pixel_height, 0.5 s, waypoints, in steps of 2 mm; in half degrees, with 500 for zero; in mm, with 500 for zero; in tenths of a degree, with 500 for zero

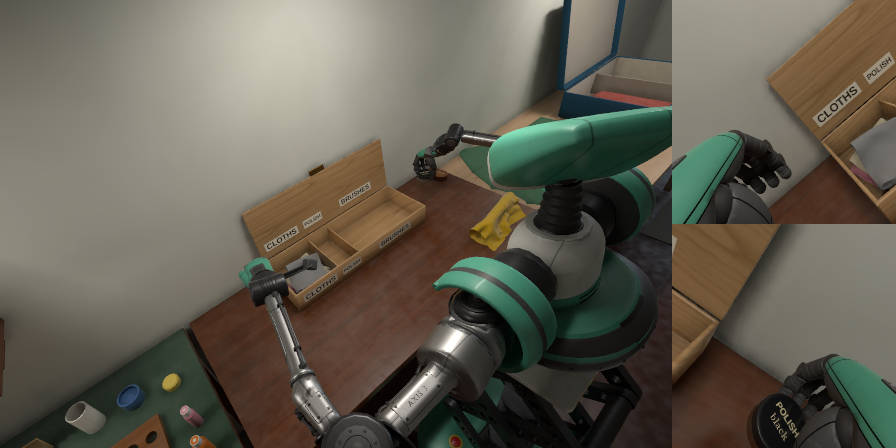R 235 778 1140, -1 100 1, -59 -2 81, 51, tips 15 16 124, 21 82 125, 4 82 125, -12 77 122, -28 78 109. L -276 664 564, -15 95 26, 48 30 -83, 49, tips 15 -14 124, 21 -79 125, 4 -79 125, -13 -79 121, -28 -82 109. Base. Camera 1692, -10 65 75, 99 15 0

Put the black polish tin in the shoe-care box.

R392191467500484500485t501517497i499488499m500495499r500500500l500500500 L268283514t500500500i500500500m500500500r500500500l500500500 B500500500
